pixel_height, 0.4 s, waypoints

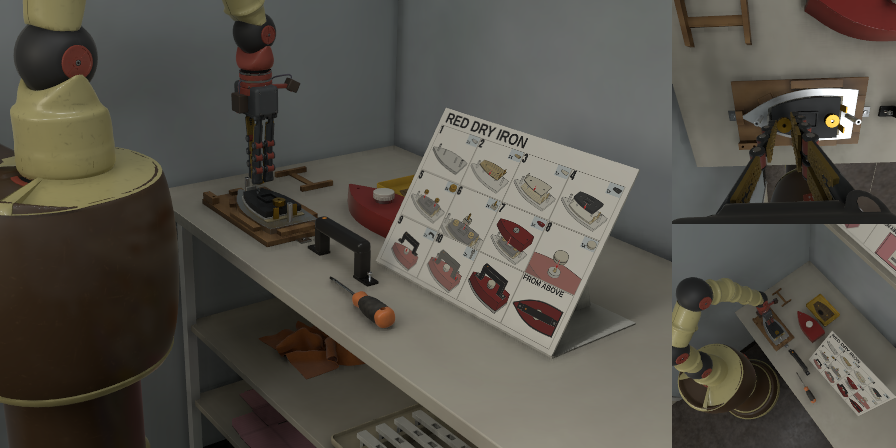R -151 612 1828, 0 100 0, 56 0 -83, 22. Base. Camera 701, 0 37 93, 100 -1 0

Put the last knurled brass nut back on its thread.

R257173081500502500491 B501500500
